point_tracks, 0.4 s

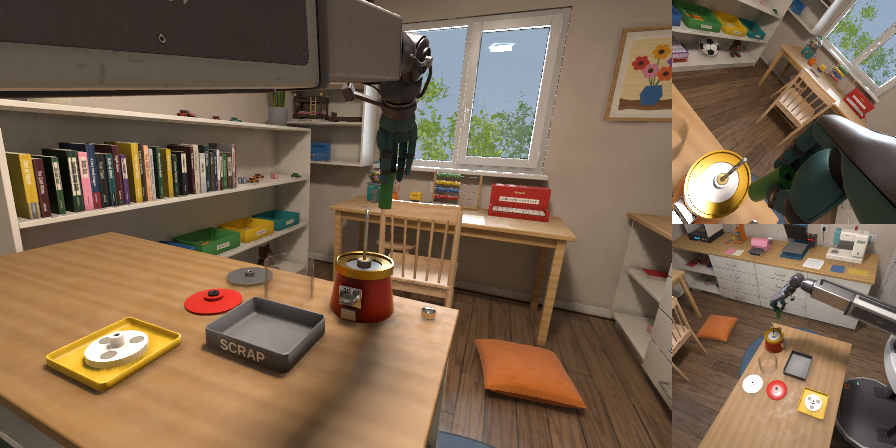R 102 -97 699, -4 97 24, 17 -23 96, 19, tips 16 31 121, 21 64 123, 4 65 123, -12 59 120, -27 60 108. Base. Camera 380, 4 -97 -24
0: (389.3, 113.7, 0.671)
1: (384.7, 176.4, 0.681)
2: (385.3, 174.5, 0.718)
3: (0.016, 0.031, 0.121)
4: (0.021, 0.064, 0.123)
5: (0.004, 0.065, 0.123)
6: (-0.012, 0.059, 0.120)
7: (-0.027, 0.060, 0.108)
base: (0.000, 0.000, 0.000)

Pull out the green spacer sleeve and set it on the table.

0: (415.5, 152.3, 0.637)
1: (410.2, 216.7, 0.654)
2: (409.7, 214.2, 0.677)
3: (0.017, 0.044, 0.116)
4: (0.021, 0.056, 0.121)
5: (0.005, 0.059, 0.121)
6: (-0.012, 0.058, 0.120)
